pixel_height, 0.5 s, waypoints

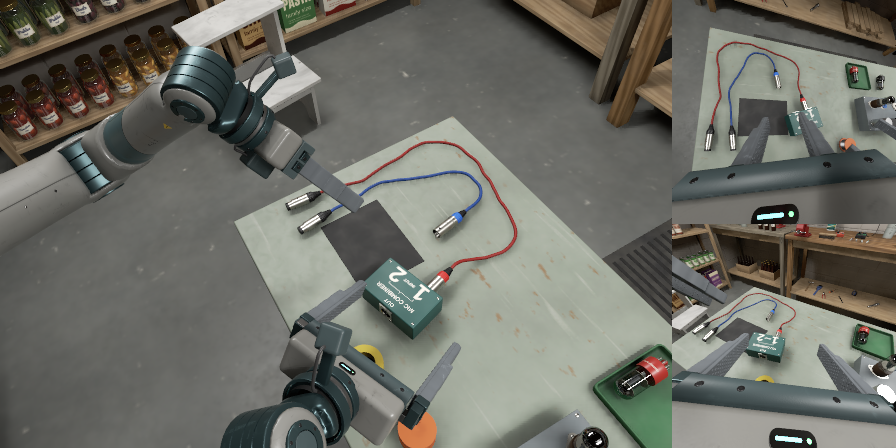R 9 602 280, 45 56 69, 79 11 -61, 128. L -63 591 482, 56 83 -1, 52 -36 -78, 54. Camera 770, -10 81 58, 99 12 0

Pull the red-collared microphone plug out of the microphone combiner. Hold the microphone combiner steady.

R373300110491512495500 L407243124496491517496
